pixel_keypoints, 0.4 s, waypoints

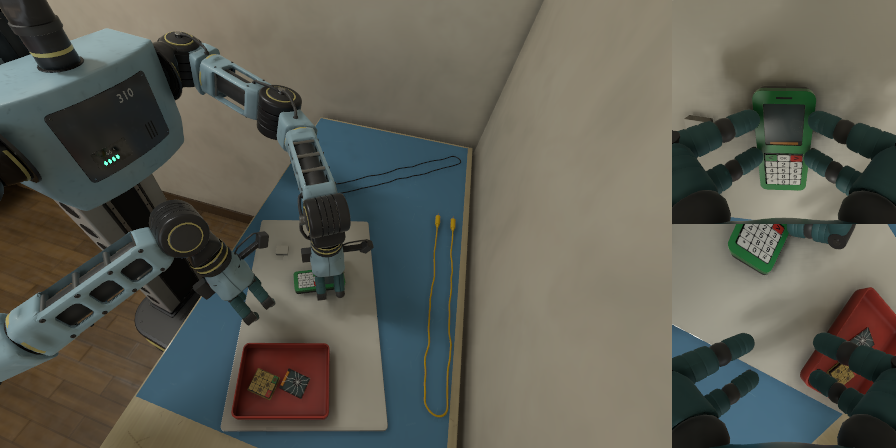R -147 149 583, 34 65 68, 58 42 -70, 44, tips 19 -30 114, 19 30 114, -19 30 114, -19 -30 114. L -20 122 680, -2 62 78, 15 78 -61, 35, tips 19 26 111, 19 -26 112, -19 -26 112, -19 25 110. Base. Camera 614, 3 -64 -77

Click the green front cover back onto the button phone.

R386563500t500499500i500500501m500500500r500500501 L490536502493605490488557512t500516510i500491506m500484511r500516511 B500500500
